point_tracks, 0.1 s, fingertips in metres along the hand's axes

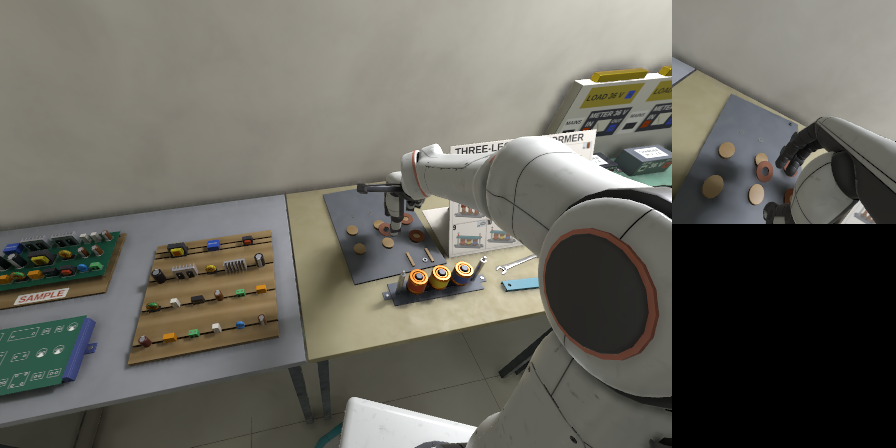R 156 -11 824, 2 69 72, 8 -72 69, 53, tips 22 29 176, 33 103 178, 9 103 178, -14 57 93, -30 56 85. Base. Camera 711, 0 -68 -73
0: (398.3, 184.3, 0.738)
1: (393.2, 228.8, 0.799)
2: (391.8, 209.8, 0.849)
3 thumb: (0.022, 0.029, 0.176)
4 index: (0.033, 0.103, 0.178)
5 middle: (0.009, 0.103, 0.178)
6 ring: (-0.014, 0.057, 0.093)
7 little: (-0.030, 0.056, 0.085)
base: (0.000, 0.000, 0.000)

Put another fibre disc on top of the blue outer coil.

0: (400.3, 175.8, 0.774)
1: (393.4, 218.8, 0.837)
2: (396.2, 201.4, 0.885)
7 little: (-0.030, 0.056, 0.084)
